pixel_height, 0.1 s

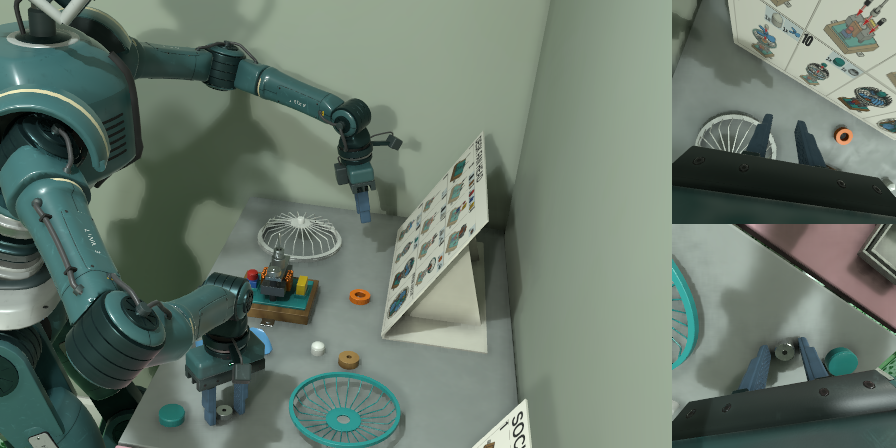R -103 869 1016, 1 100 0, -82 1 -57, 40. L 117 770 1535, 21 98 3, 16 0 -99, 32. Base. Camera 882, 4 46 89, 100 -8 0

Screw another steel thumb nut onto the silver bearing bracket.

R224409014500500500460 B500500500
